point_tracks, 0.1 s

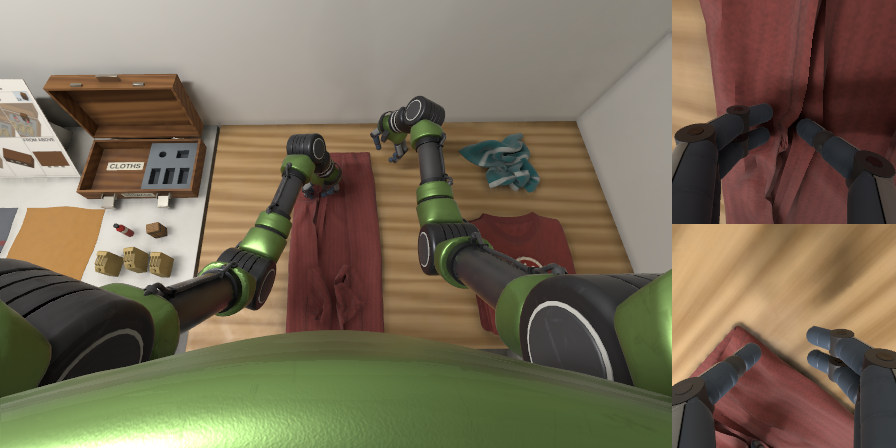R 159 -230 964, 0 34 94, 77 60 -21, 40, tips 0 -29 146, 12 28 146, -12 28 147. L -57 -97 963, -24 36 90, 97 8 23, 22, tips 0 20 145, 12 -18 146, -12 -20 146. Base. Head 0 68. Camera 886, 0 -37 -93
0: (392.0, 126.2, 0.851)
1: (377.8, 145.1, 0.970)
2: (393.0, 155.4, 0.958)
3: (0.000, -0.029, 0.146)
4: (0.012, 0.028, 0.146)
5: (-0.012, 0.028, 0.147)
10: (324.8, 173.0, 0.855)
11: (323.3, 193.0, 0.967)
12: (310.3, 191.6, 0.958)
13: (0.000, 0.020, 0.145)
14: (0.012, -0.018, 0.146)
15: (-0.012, -0.020, 0.146)
base: (0.000, 0.000, 0.000)
head: (-0.002, 1.187)

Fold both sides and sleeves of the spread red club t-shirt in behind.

0: (391.9, 126.2, 0.851)
1: (377.7, 145.1, 0.970)
2: (392.9, 155.5, 0.957)
10: (322.5, 172.9, 0.852)
11: (325.7, 193.0, 0.968)
12: (306.3, 191.3, 0.956)
13: (0.000, 0.030, 0.145)
14: (0.012, -0.029, 0.146)
15: (-0.012, -0.028, 0.147)
head: (-0.002, 1.184)
